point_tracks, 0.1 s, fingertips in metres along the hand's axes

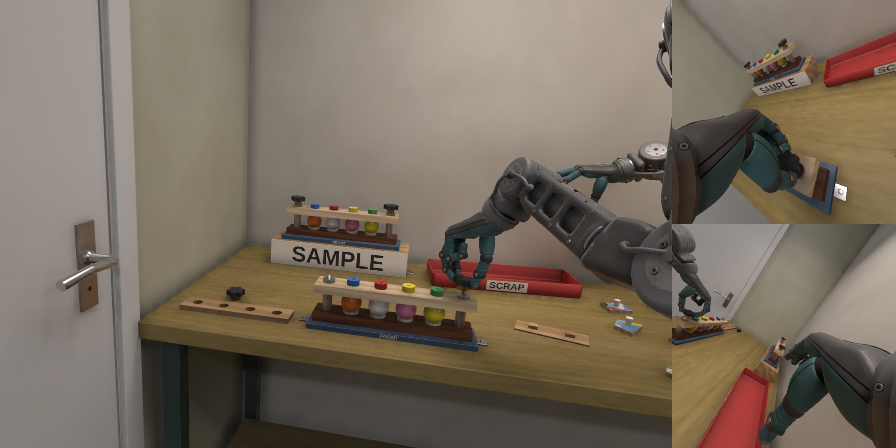R 587 -55 1166, -54 80 24, -83 -56 -1, 96, tips 15 -12 123, 21 106 124, 4 106 125, -13 107 122. L 244 100 878, -11 97 21, 58 24 -78, 30, tips 15 -23 124, 23 -68 125, 6 -68 125, -10 -43 56. Base. Camera 1263, 6 -97 -22
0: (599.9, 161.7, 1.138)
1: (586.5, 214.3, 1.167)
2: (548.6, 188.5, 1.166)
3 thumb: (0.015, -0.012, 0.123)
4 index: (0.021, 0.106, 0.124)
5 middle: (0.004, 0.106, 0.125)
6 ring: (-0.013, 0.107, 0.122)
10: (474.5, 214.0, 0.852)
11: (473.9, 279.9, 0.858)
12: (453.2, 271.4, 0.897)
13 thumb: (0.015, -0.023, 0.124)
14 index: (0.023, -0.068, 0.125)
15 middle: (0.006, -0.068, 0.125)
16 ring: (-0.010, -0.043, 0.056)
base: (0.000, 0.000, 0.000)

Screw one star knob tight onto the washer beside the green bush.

0: (599.9, 161.6, 1.138)
1: (586.5, 214.2, 1.166)
2: (548.6, 188.4, 1.166)
10: (474.5, 214.2, 0.852)
11: (470.7, 278.8, 0.864)
12: (456.2, 272.8, 0.891)
13 thumb: (0.017, -0.049, 0.116)
14 index: (0.022, -0.054, 0.121)
15 middle: (0.005, -0.055, 0.120)
